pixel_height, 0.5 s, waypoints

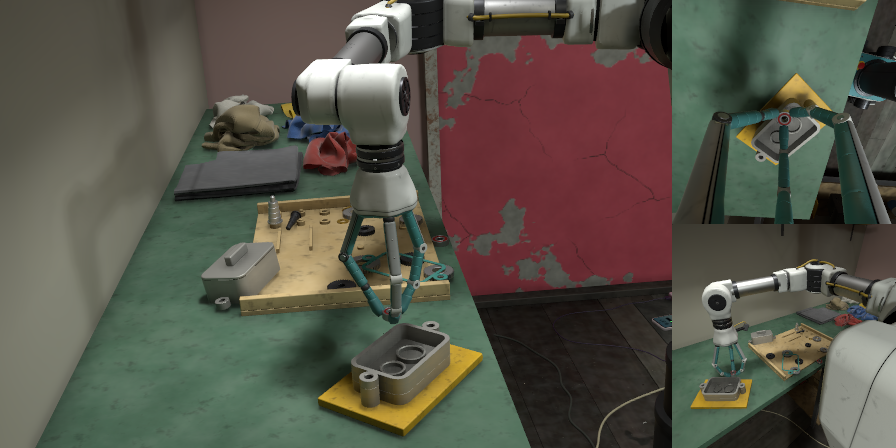R 33 523 996, 1 100 0, 92 -1 -39, 19, tips 0 -15 199, 14 8 199, -15 9 199. Base. Camera 608, -3 37 93, 100 8 0

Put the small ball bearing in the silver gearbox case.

R392347065499488500485t500510497i486494495m514491495 B500500500
